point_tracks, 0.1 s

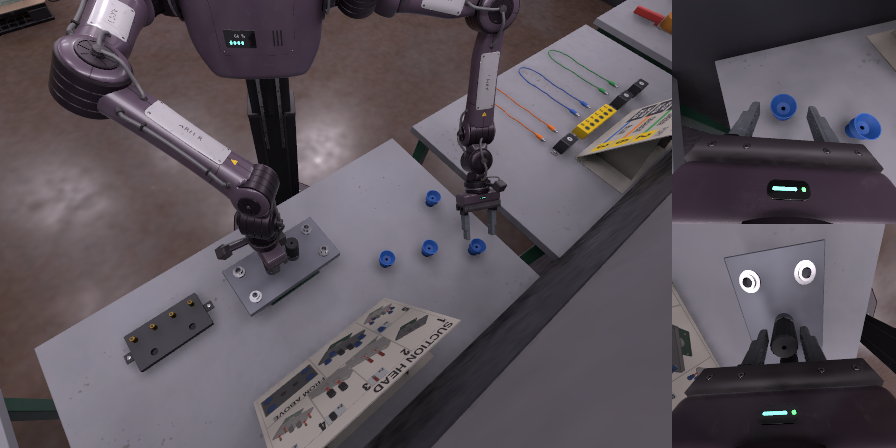R -162 91 838, -7 48 88, -57 -74 36, 45. L 415 26 986, 14 96 22, -97 17 -16, 68. Base. Camera 923, 6 -48 -88
0: (263.2, 238.5, 0.732)
1: (275.7, 270.3, 0.826)
2: (262.5, 249.7, 0.849)
10: (476.5, 191.1, 0.959)
11: (464.5, 234.7, 0.979)
12: (492.0, 229.3, 0.993)
base: (0.000, 0.000, 0.000)

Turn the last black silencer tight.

0: (263.0, 238.6, 0.732)
1: (279.8, 266.5, 0.831)
2: (258.0, 253.5, 0.843)
10: (476.7, 191.1, 0.959)
11: (464.6, 234.7, 0.979)
12: (492.1, 229.3, 0.993)
